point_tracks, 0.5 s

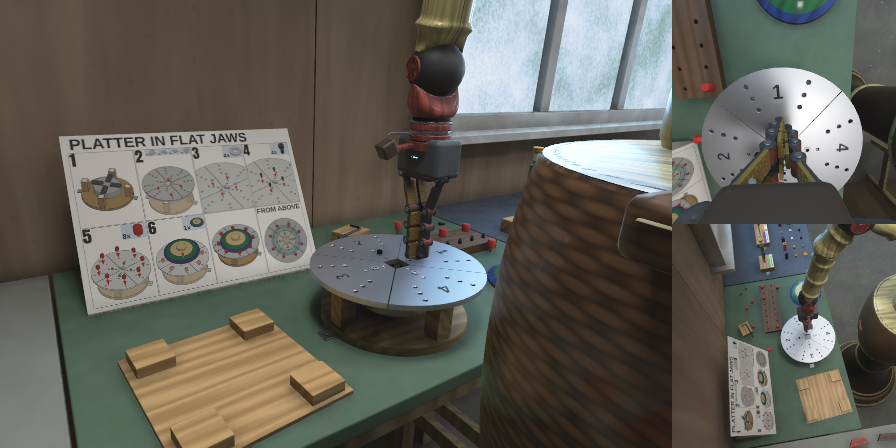R 138 38 746, -3 95 30, 52 27 -81, 0. Camera 1202, 3 -95 -32
0: (425.4, 174.4, 0.710)
1: (415.0, 244.5, 0.754)
2: (423.2, 248.3, 0.738)

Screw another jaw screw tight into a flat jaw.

0: (423.8, 165.2, 0.708)
1: (415.7, 234.2, 0.761)
2: (419.6, 240.9, 0.730)
